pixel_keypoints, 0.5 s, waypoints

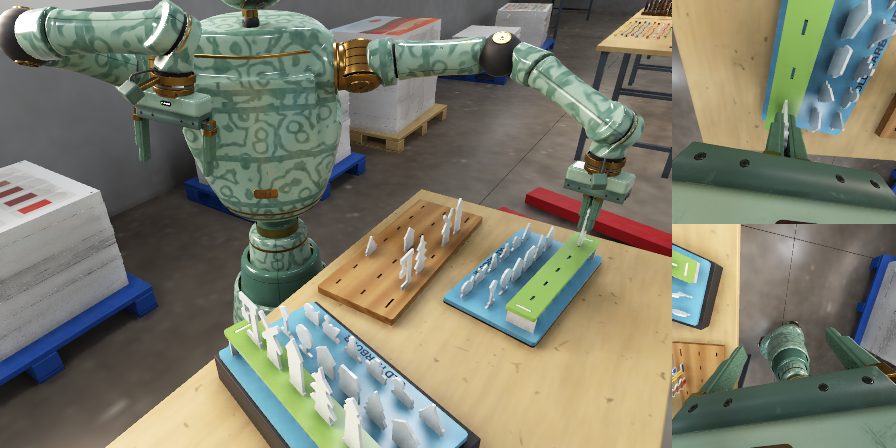R -277 -109 807, -13 86 49, -96 -23 15, 110. L 521 -1 968, 3 86 52, -72 -34 60, 3. Base. Camera 627, -3 -86 -52

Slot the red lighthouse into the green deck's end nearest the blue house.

R338302500 L761425505742501502751506506 B500500500
